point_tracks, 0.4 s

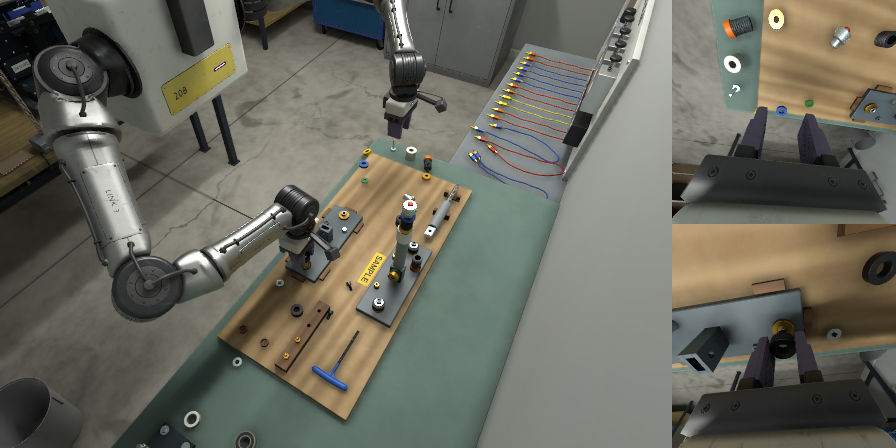R -82 74 974, 0 64 77, -50 67 -55, 28. L 173 -264 1100, 1 64 77, -52 66 -54, 40. Base. Camera 865, -1 -64 -77
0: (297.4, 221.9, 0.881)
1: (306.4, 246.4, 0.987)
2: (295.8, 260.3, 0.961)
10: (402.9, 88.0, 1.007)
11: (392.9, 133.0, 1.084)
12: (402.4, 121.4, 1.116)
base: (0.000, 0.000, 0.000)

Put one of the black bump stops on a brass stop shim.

0: (297.5, 223.6, 0.886)
1: (305.5, 249.5, 0.988)
2: (297.1, 260.0, 0.969)
10: (402.7, 88.2, 1.007)
11: (392.7, 133.2, 1.083)
12: (402.2, 121.6, 1.116)
